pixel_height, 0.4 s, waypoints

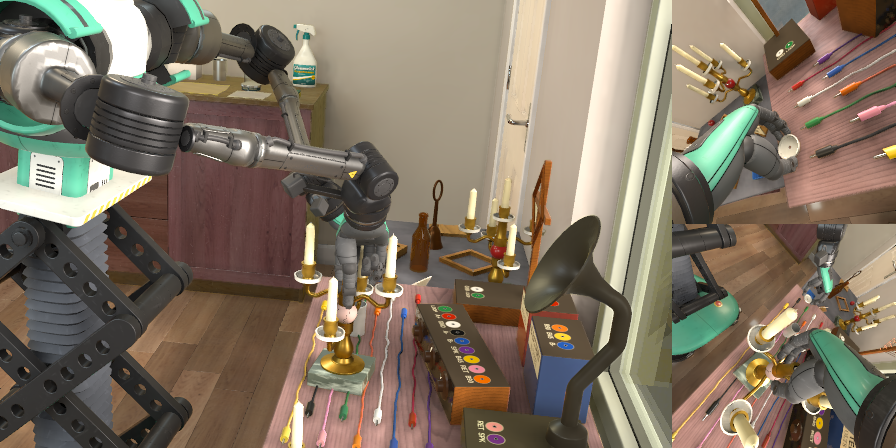R 46 497 1141, 0 99 -16, -2 16 99, 34, tips 15 22 125, 24 72 126, 7 71 126, -10 40 66, -21 40 60. L 81 621 1510, 0 100 2, -100 0 -2, 35, tips 15 -21 124, 24 -71 125, 7 -71 125, -10 -43 56, -22 -42 51. Base. Camera 703, 2 32 95, 100 -6 0

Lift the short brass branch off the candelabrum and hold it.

R346293207500500500488t500506500i500493500m500494500l500500500 L358277082500500500485t501500500i500501500m500501500r500500500l501501501 B500500500
